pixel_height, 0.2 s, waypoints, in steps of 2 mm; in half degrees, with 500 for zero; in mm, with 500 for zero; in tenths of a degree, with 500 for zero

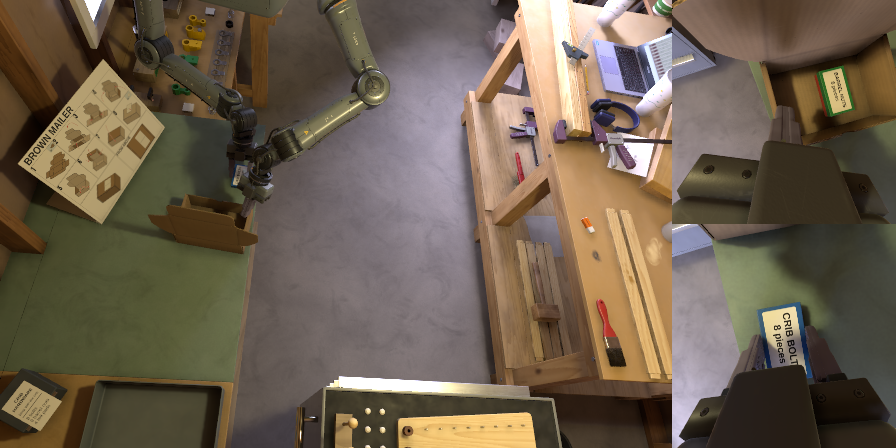R -135 1359 823, -5 88 -47, -100 0 9, 52. L -96 1252 624, -28 84 -46, -85 0 53, 0. Base. Camera 2238, 13 89 43, 99 -15 0

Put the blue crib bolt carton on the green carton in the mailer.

R239169454500500500490 L245211493500500500501 B500500500
